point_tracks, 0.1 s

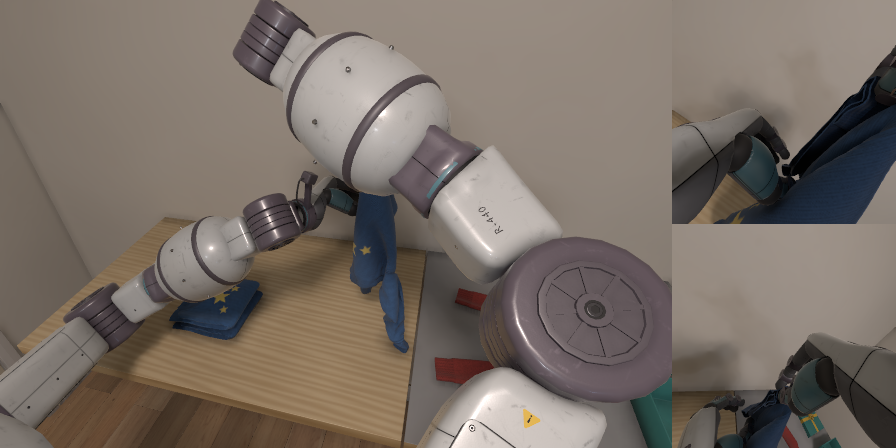R 50 -160 698, 27 67 69, 71 -62 32, 0, tips 19 54 151, 30 68 155, 5 68 154. L 77 -44 835, 92 17 34, 20 54 -82, 32, tips 22 -32 153, 30 -83 155, 6 -86 154. Camera 752, -4 -83 -56
0: (346.0, 71.5, 0.615)
1: (358.8, 137.2, 0.695)
2: (366.5, 131.1, 0.701)
3: (0.019, 0.054, 0.151)
4: (0.030, 0.068, 0.155)
5: (0.005, 0.068, 0.154)
10: (318.5, 191.5, 0.793)
11: (374.1, 208.9, 0.813)
12: (367.4, 196.9, 0.856)
13: (0.022, -0.032, 0.153)
14: (0.030, -0.083, 0.155)
15: (0.006, -0.086, 0.154)

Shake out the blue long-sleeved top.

0: (345.8, 71.3, 0.615)
1: (358.6, 137.1, 0.694)
2: (366.4, 130.9, 0.701)
3: (0.026, 0.084, 0.136)
4: (0.029, 0.044, 0.143)
5: (0.007, 0.055, 0.148)
10: (320.1, 191.5, 0.795)
11: (375.1, 208.0, 0.818)
12: (369.2, 197.6, 0.855)
13: (0.022, -0.036, 0.153)
14: (0.030, -0.080, 0.155)
15: (0.006, -0.082, 0.154)
